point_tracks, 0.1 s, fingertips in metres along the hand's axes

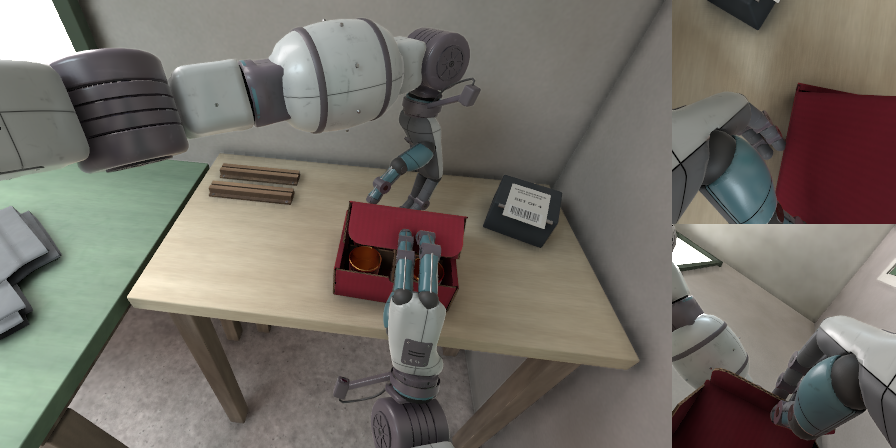R 106 30 496, 12 -85 52, 1 -52 -85, 0, tips 21 48 153, 30 66 154, 6 67 154. L 101 -32 639, -59 80 10, -58 -33 -75, 87, tips 21 -4 153, 29 -112 154, 6 -112 154. Base. Camera 522, 3 -71 -70
0: (408.4, 328.3, 0.434)
1: (407.9, 247.2, 0.505)
2: (410.6, 240.7, 0.488)
3 thumb: (0.021, 0.048, 0.153)
4 index: (0.030, 0.066, 0.154)
5 middle: (0.006, 0.067, 0.154)
10: (430.2, 151.7, 0.627)
11: (375.8, 194.0, 0.599)
12: (402.7, 215.5, 0.679)
13 thumb: (0.021, -0.004, 0.153)
14 index: (0.029, -0.112, 0.154)
15 middle: (0.006, -0.112, 0.154)
base: (0.000, 0.000, 0.000)

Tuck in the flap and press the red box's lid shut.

0: (407.9, 330.4, 0.441)
1: (406.6, 252.9, 0.517)
2: (409.2, 245.9, 0.501)
3 thumb: (0.021, 0.048, 0.152)
4 index: (0.030, 0.068, 0.154)
5 middle: (0.006, 0.068, 0.154)
10: (430.2, 152.0, 0.628)
11: (375.9, 194.2, 0.600)
12: (402.5, 215.7, 0.679)
13 thumb: (0.021, -0.005, 0.153)
14 index: (0.030, -0.110, 0.154)
